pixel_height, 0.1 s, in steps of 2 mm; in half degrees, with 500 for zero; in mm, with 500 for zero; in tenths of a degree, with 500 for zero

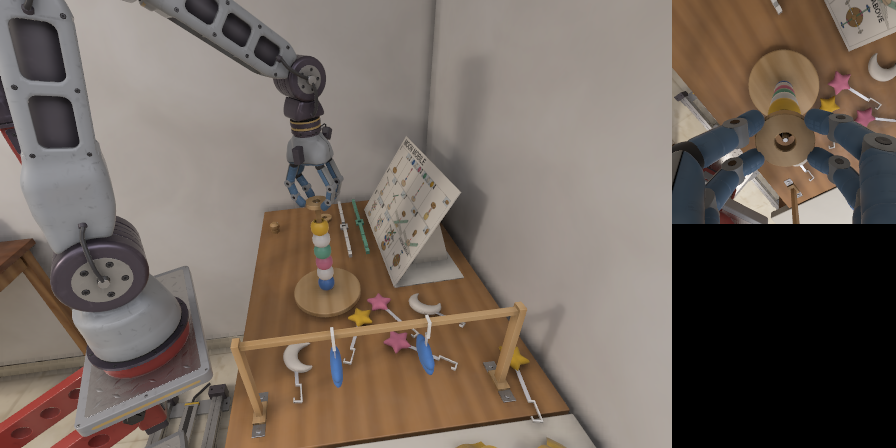R -71 347 664, 2 100 2, 91 -1 -42, 32, tips 19 -23 146, 18 25 146, -18 28 146, -18 -25 146. Base. Camera 1382, -4 53 85, 100 8 0

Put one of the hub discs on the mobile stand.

R316202511500500500485t500505499i500493498m500492498r500508498 B500500500
